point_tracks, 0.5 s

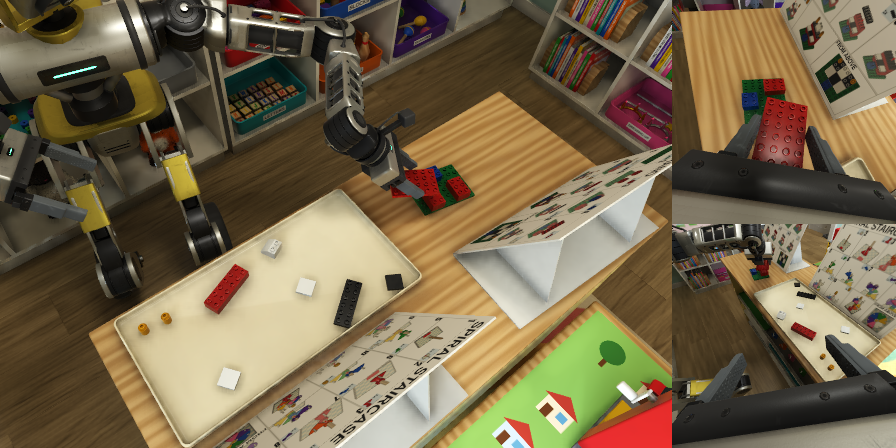R -401 -58 814, 79 29 53, 20 71 -68, 110. L 155 -91 1028, 67 35 66, 10 83 -54, 63. Camera 902, 4 -55 -83
0: (-5.2, 159.5, 0.750)
1: (87.0, 160.9, 0.859)
2: (75.8, 215.0, 0.770)
10: (375.6, 150.9, 0.949)
11: (416.4, 194.0, 1.005)
12: (408.8, 161.5, 1.050)

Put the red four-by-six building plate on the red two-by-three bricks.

0: (-5.2, 159.5, 0.750)
1: (87.0, 160.9, 0.859)
2: (75.9, 215.1, 0.770)
10: (405.2, 159.7, 0.960)
11: (444.1, 187.9, 1.035)
12: (426.1, 162.4, 1.071)
